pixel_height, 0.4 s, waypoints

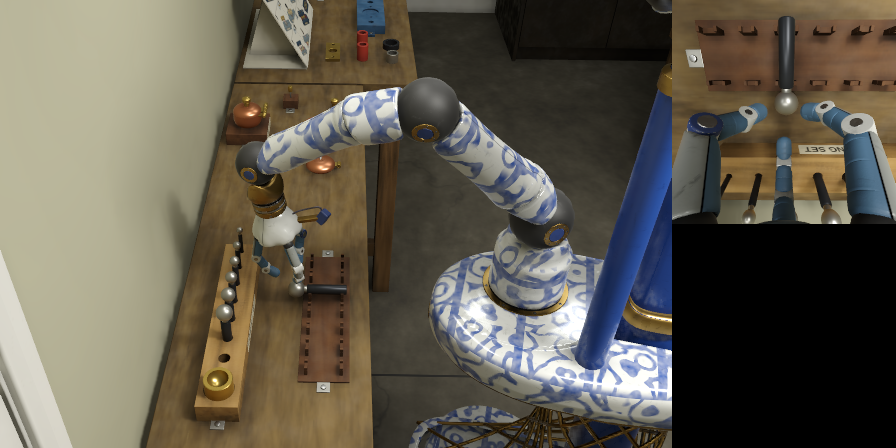R -81 984 1064, 19 98 0, -50 10 -86, 41, tips 0 -28 146, 25 14 147, -25 14 146. Base. Camera 1060, 1 63 77, 100 -1 0

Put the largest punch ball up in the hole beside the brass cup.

R296289021499500498499t500500500i500500500m500500500 B500500500
